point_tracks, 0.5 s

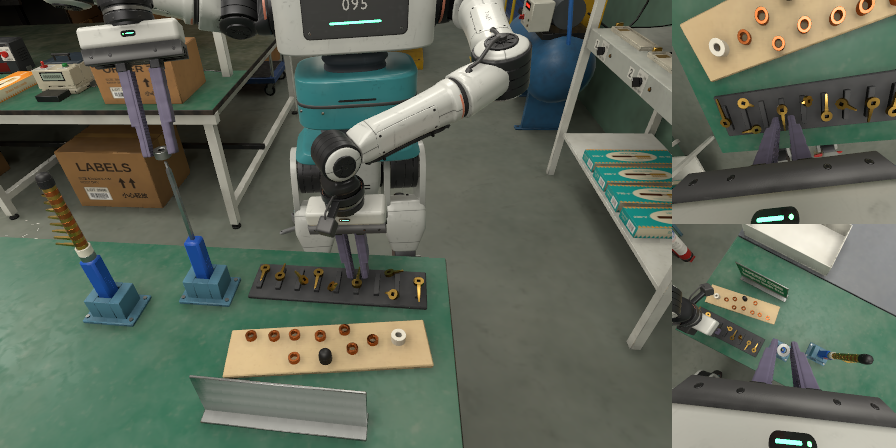R -259 -113 622, 13 96 25, -98 17 -12, 23. L 41 86 794, 16 72 68, -98 2 20, 16. Base. Camera 590, -6 -79 -62
0: (138.3, 59.9, 0.592)
1: (173.8, 143.9, 0.625)
2: (143.4, 148.2, 0.619)
10: (347.8, 222.8, 0.713)
11: (347.2, 268.7, 0.798)
12: (366.2, 268.7, 0.790)
base: (0.000, 0.000, 0.000)

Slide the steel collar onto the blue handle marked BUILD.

0: (138.2, 60.1, 0.592)
1: (173.0, 144.2, 0.624)
2: (143.9, 148.3, 0.619)
10: (347.6, 218.2, 0.707)
11: (344.4, 264.9, 0.793)
12: (368.7, 264.9, 0.783)
